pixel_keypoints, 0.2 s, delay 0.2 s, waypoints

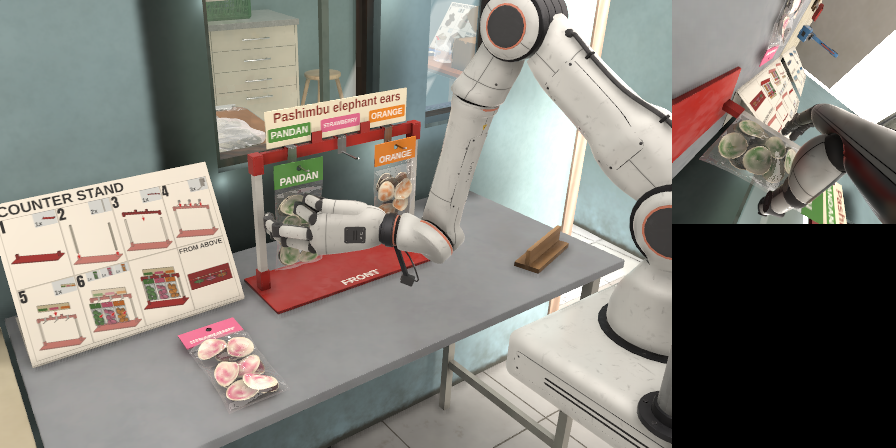R -70 -15 1307, -57 -34 75, -82 22 -52, 122, tips 21 -5 177, 34 138 178, 9 138 178, -14 57 94, -30 56 84. Base. Camera 722, -1 -90 -43

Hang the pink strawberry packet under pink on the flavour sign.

R505526484502483487440506483t500500499i500500500m500500500r500500500l500500500 B500500500
